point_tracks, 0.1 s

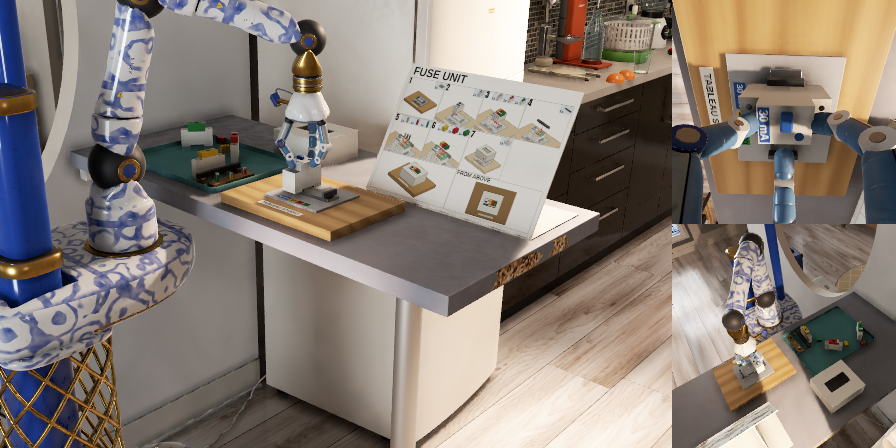R -60 -132 1720, -2 93 37, 94 -11 31, 37, tips 0 -31 147, 27 17 147, -14 8 142. Base. Camera 614, 1 -93 -37
0: (306.4, 103.1, 1.675)
1: (293.0, 160.9, 1.711)
2: (319.2, 158.6, 1.729)
3: (0.000, -0.031, 0.147)
4: (0.027, 0.017, 0.147)
5: (-0.014, 0.008, 0.142)
base: (0.000, 0.000, 0.000)

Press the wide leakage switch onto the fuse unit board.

0: (306.5, 105.3, 1.675)
1: (296.5, 162.6, 1.714)
2: (315.7, 160.9, 1.727)
3: (0.000, -0.020, 0.143)
4: (0.018, 0.001, 0.142)
